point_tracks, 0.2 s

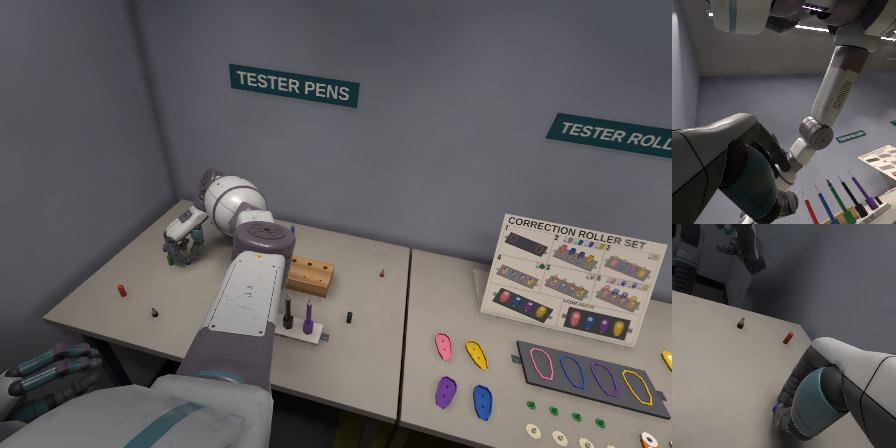R -466 105 1017, -15 82 55, -79 24 -57, 0, tips 21 44 153, 24 71 155, 8 54 92. L -470 280 616, 71 -12 69, -28 86 43, 30, tips 22 -33 154, 30 -83 155, 6 -84 154. Base. Camera 1598, 8 -80 -60
0: (181.9, 225.1, 0.951)
1: (189.4, 255.6, 1.022)
2: (182.7, 257.5, 1.011)
3: (0.021, 0.044, 0.153)
4: (0.024, 0.071, 0.155)
5: (0.008, 0.054, 0.092)
10: (-3.5, 402.3, 0.533)
11: (87.9, 379.1, 0.627)
12: (86.6, 361.8, 0.605)
13: (0.022, -0.033, 0.154)
14: (0.030, -0.083, 0.155)
15: (0.006, -0.084, 0.154)
base: (0.000, 0.000, 0.000)

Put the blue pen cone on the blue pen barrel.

0: (181.8, 224.8, 0.950)
1: (189.4, 255.4, 1.022)
2: (182.7, 257.2, 1.010)
3: (0.022, 0.052, 0.151)
4: (0.025, 0.065, 0.153)
5: (0.008, 0.054, 0.088)
10: (-3.4, 402.2, 0.533)
11: (87.9, 379.1, 0.627)
12: (86.6, 361.7, 0.605)
14: (0.030, -0.083, 0.154)
15: (0.006, -0.083, 0.154)
